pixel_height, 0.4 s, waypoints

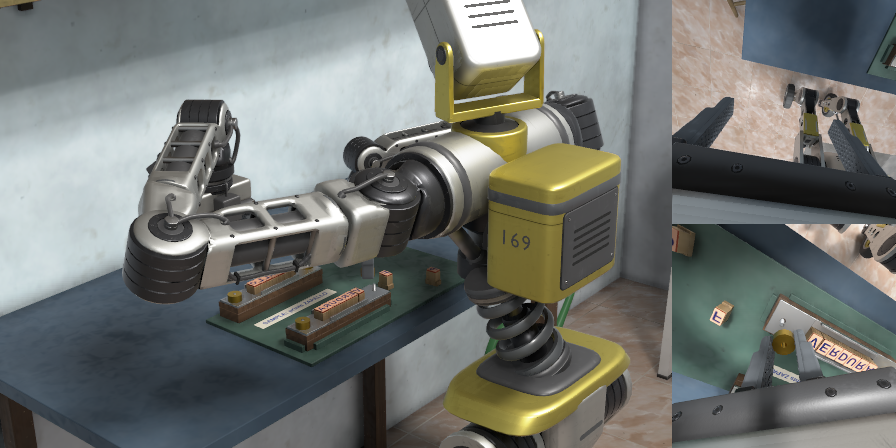R 31 811 1827, 0 100 0, 0 0 -100, 24. L -186 623 1419, 0 100 0, 68 0 74, 110. Base. Camera 895, -1 37 93, 100 3 0

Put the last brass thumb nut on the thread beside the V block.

R367268084500499500476 L215267272 B500500500
